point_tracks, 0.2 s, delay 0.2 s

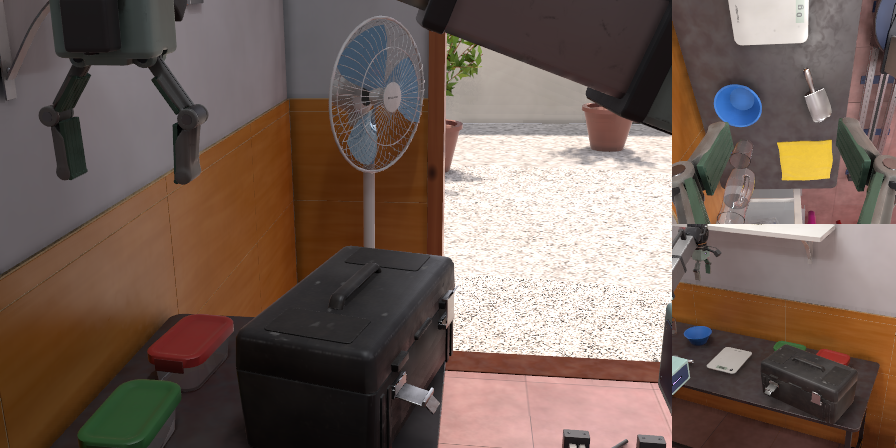R -155 -40 581, 1 95 30, 98 4 -17, 80. Base. Camera 625, -3 -95 -30
0: (112.5, 3.1, 0.545)
1: (66.1, 167.6, 0.589)
2: (191.6, 171.9, 0.573)
base: (0.000, 0.000, 0.000)

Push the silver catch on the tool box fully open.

0: (235.2, 37.5, 0.629)
1: (198.5, 174.2, 0.673)
2: (252.0, 183.7, 0.665)
